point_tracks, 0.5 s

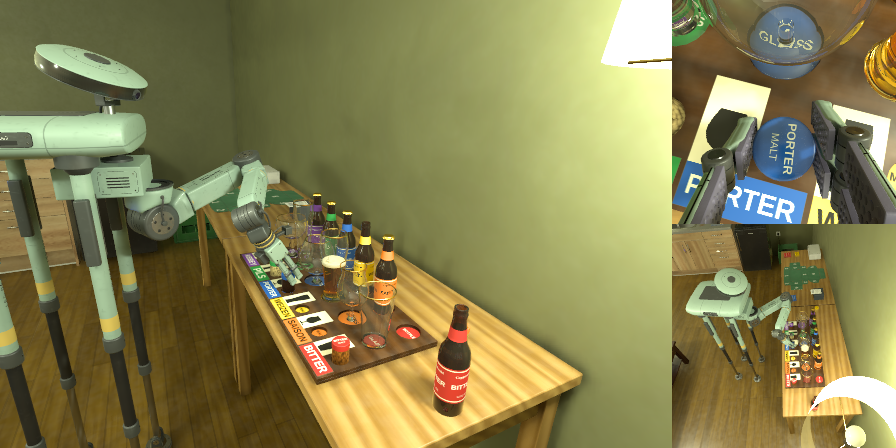R -142 153 1184, 38 70 60, 65 26 -71, 39. Base. Camera 602, 2 -95 -33
0: (269.8, 246.9, 1.111)
1: (283.4, 269.4, 1.205)
2: (294.3, 276.3, 1.162)
base: (0.000, 0.000, 0.000)

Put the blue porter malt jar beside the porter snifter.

0: (269.9, 249.3, 1.113)
1: (284.4, 272.2, 1.203)
2: (293.3, 277.9, 1.168)
